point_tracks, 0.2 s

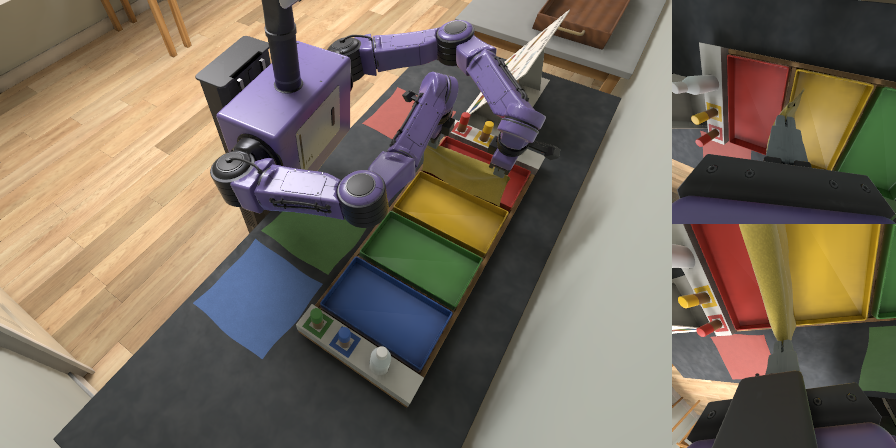R 270 -227 1107, 17 36 92, -55 81 -21, 1. L 429 -138 1042, 17 36 92, -55 81 -22, 2. Base. Camera 1800, -3 -56 -83
0: (434.9, 114.6, 0.997)
1: (434.5, 138.0, 1.109)
2: (430.7, 143.9, 1.105)
10: (510.3, 145.0, 0.932)
11: (497.7, 173.2, 1.039)
12: (501.4, 166.8, 1.044)
base: (0.000, 0.000, 0.000)

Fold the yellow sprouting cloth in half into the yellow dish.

0: (435.0, 114.7, 0.997)
1: (434.4, 138.1, 1.109)
2: (430.8, 143.8, 1.105)
10: (510.4, 145.1, 0.932)
11: (497.8, 173.1, 1.040)
12: (501.4, 167.0, 1.044)
